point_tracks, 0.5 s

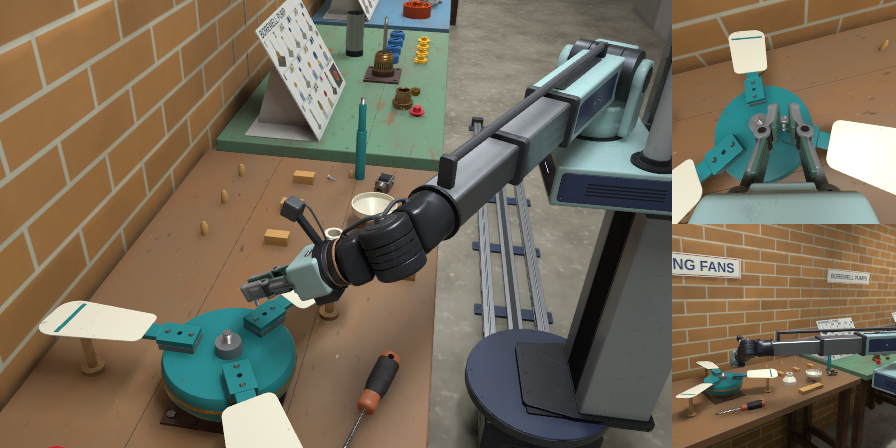R -116 92 891, -82 27 50, 36 -43 83, 11. Base. Camera 1601, 2 -84 -54
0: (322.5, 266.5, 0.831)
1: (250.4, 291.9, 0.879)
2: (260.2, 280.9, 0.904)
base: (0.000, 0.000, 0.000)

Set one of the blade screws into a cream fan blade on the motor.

0: (263.2, 302.7, 0.838)
1: (182.4, 307.8, 0.865)
2: (188.5, 298.7, 0.882)
